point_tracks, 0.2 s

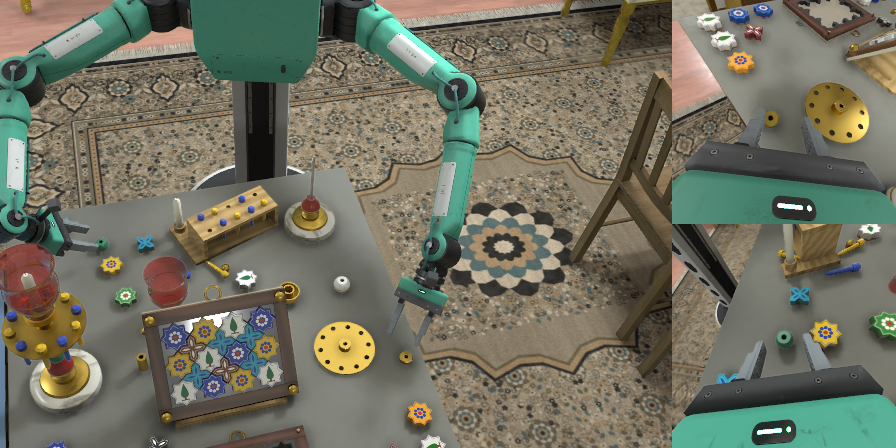R -601 35 1839, 61 16 77, 51 67 -54, 55. L 155 251 1718, -40 92 0, -88 -39 26, 54. Base. Camera 2298, 7 -66 -75
0: (41.4, 229.6, 1.746)
1: (81.6, 227.0, 1.859)
2: (91.8, 248.0, 1.818)
10: (424.8, 285.2, 1.718)
11: (388.8, 327.0, 1.728)
12: (418.3, 340.8, 1.709)
base: (0.000, 0.000, 0.000)

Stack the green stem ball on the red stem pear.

0: (41.5, 229.5, 1.746)
1: (81.6, 226.9, 1.859)
2: (91.9, 247.9, 1.818)
10: (430.5, 290.2, 1.724)
11: (396.2, 333.2, 1.732)
12: (426.3, 345.8, 1.715)
